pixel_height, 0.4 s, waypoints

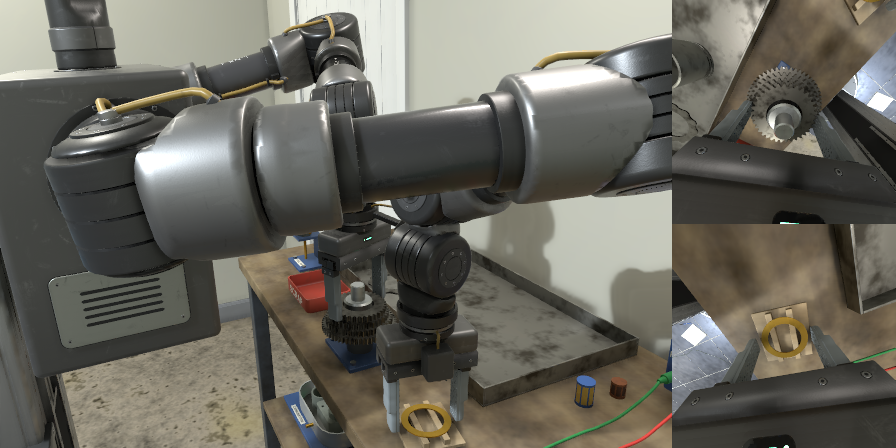R 91 441 556, 0 100 0, 98 0 21, 72. L 16 375 741, 0 100 0, -72 0 -69, 85. Base. Camera 465, -1 32 95, 100 5 0

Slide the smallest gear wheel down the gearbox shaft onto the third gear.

R424412024 L357301088500500500487 B500500500
